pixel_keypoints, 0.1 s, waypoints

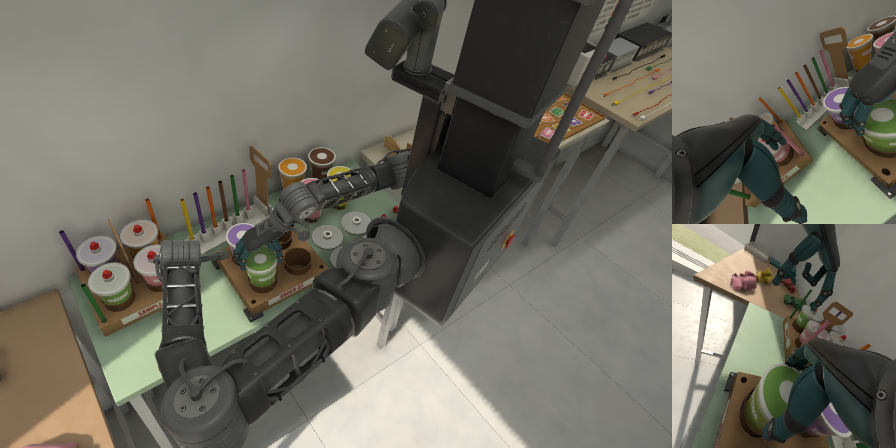R -199 102 1255, -6 67 74, -97 13 -19, 80, tips 15 0 124, 22 95 126, 4 95 125, -12 92 121. L -349 123 1116, -6 67 74, 48 67 -57, 89, tips 14 5 124, 24 -98 126, 6 -99 125, -10 -40 66. Base. Camera 1151, 6 -67 -74

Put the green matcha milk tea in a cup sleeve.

R422512500441552499409560502t500537496i498479501m500487499r501493500 L344527500361603498345550501t500500500m500500500r500499499 B500500500
